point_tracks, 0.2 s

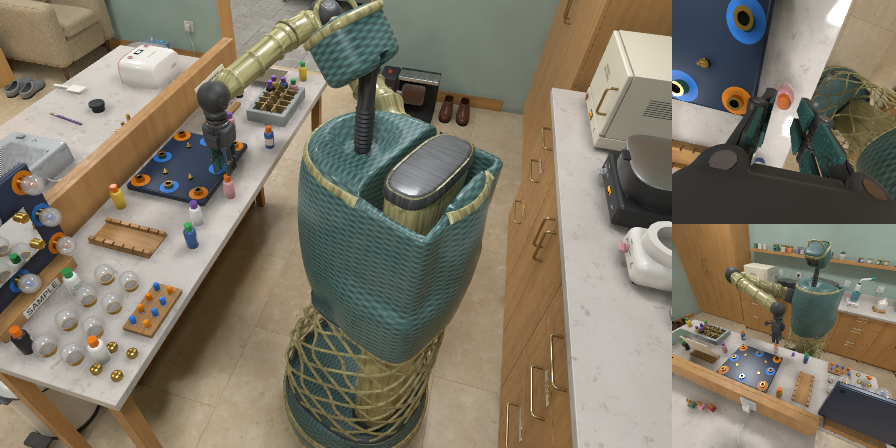R -342 -181 1443, -3 71 70, 96 22 -19, 30. Base. Camera 1015, 2 -71 -70
0: (218.2, 131.0, 1.358)
1: (216.6, 162.5, 1.447)
2: (231.4, 165.7, 1.438)
base: (0.000, 0.000, 0.000)

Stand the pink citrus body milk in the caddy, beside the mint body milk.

0: (218.8, 133.6, 1.366)
1: (217.3, 164.9, 1.454)
2: (232.0, 168.0, 1.445)
